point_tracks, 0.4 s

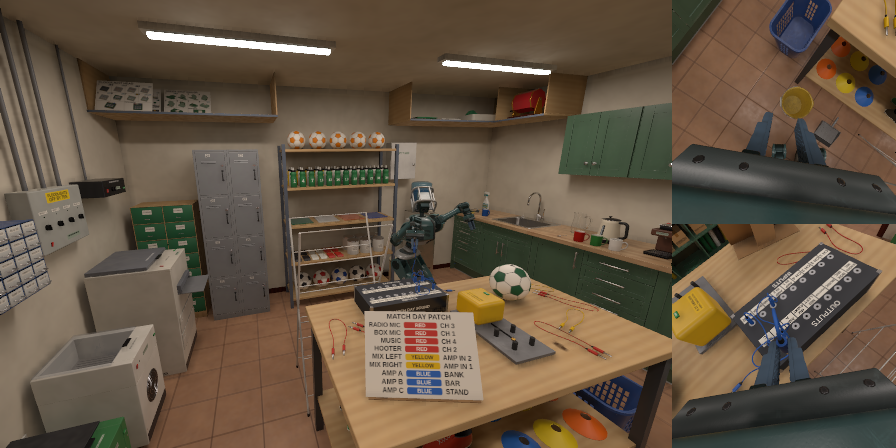R 498 154 1778, -18 85 -50, -96 -4 28, 13. L 1185 39 2424, 28 95 -12, -78 15 -61, 32. Base. Camera 862, -1 -97 -23
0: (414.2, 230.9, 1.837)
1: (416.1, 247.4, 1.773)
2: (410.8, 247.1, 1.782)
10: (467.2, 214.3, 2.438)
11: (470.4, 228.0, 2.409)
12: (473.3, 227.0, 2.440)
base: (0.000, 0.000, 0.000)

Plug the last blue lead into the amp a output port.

0: (409.5, 238.9, 1.808)
1: (409.9, 255.7, 1.745)
2: (406.6, 255.5, 1.751)
